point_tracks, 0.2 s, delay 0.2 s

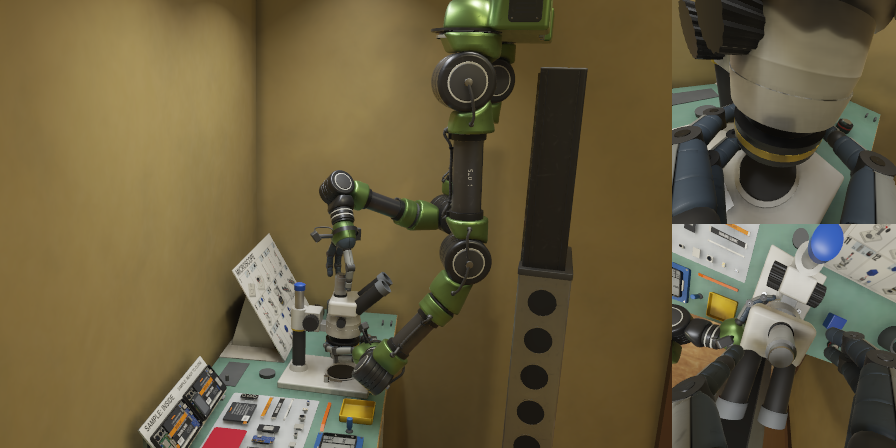R 13 140 1660, -5 96 26, -33 -26 91, 90, tips 0 -54 146, 12 53 147, -12 52 147. L 25 319 1695, -53 -5 84, 83 -21 51, 71, tips 0 45 145, 12 -53 146, -12 -32 145. Base. Camera 1591, 3 -97 -23
0: (342.6, 232.5, 1.629)
1: (347.3, 284.1, 1.610)
2: (333.1, 269.9, 1.709)
3: (0.000, -0.054, 0.146)
4: (0.012, 0.053, 0.147)
5: (-0.012, 0.052, 0.147)
10: (370.5, 353.2, 1.594)
11: (358.2, 337.8, 1.719)
12: (330.0, 348.3, 1.672)
13: (0.000, 0.045, 0.145)
14: (0.012, -0.053, 0.146)
15: (-0.012, -0.032, 0.145)
base: (0.000, 0.000, 0.000)

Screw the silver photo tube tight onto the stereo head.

0: (343.5, 233.4, 1.622)
1: (349.2, 285.2, 1.606)
2: (332.4, 270.6, 1.703)
4: (0.012, 0.053, 0.146)
5: (-0.012, 0.053, 0.147)
10: (370.5, 352.9, 1.594)
11: (356.0, 338.6, 1.715)
12: (332.4, 347.1, 1.676)
13: (0.000, 0.032, 0.145)
14: (0.012, -0.029, 0.145)
15: (-0.012, -0.030, 0.146)
